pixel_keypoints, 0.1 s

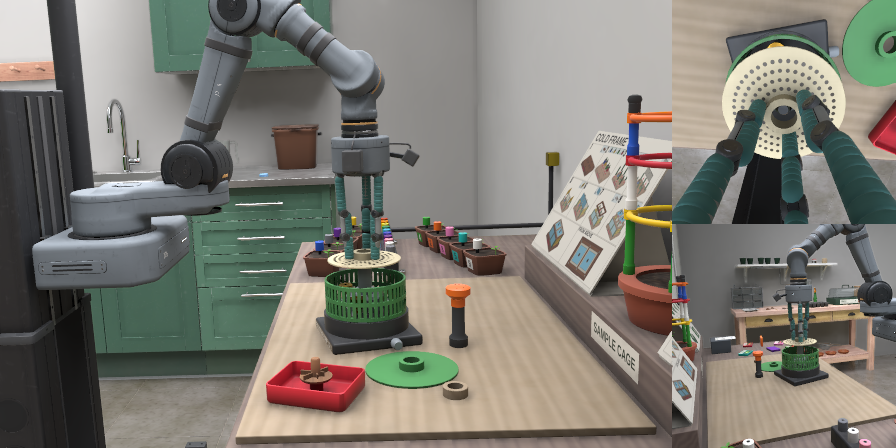R 49 45 1239, 4 98 18, 71 10 -70, 37. Base. Camera 439, -4 -98 -18

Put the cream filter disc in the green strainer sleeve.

R524439501516538499538543502 B500500500
